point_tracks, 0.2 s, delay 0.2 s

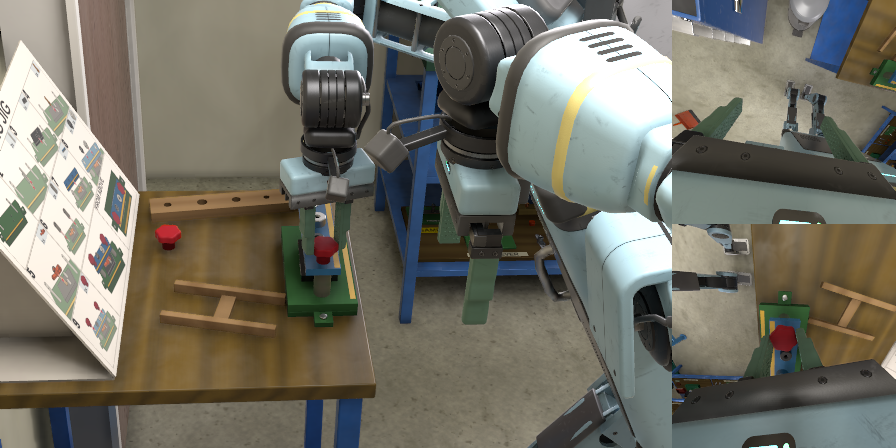R -16 22 1350, -5 83 56, -93 16 -32, 33. L 113 40 923, -5 83 56, -9 -56 83, 110. Base. Camera 876, 5 -83 -56
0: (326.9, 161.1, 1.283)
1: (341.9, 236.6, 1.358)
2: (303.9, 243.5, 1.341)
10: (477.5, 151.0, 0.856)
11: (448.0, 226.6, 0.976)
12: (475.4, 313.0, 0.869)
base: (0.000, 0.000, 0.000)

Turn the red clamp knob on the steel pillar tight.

0: (326.0, 160.9, 1.283)
1: (329.8, 239.3, 1.352)
2: (314.8, 240.4, 1.348)
10: (477.5, 150.9, 0.856)
11: (448.0, 226.6, 0.976)
12: (475.4, 313.0, 0.869)
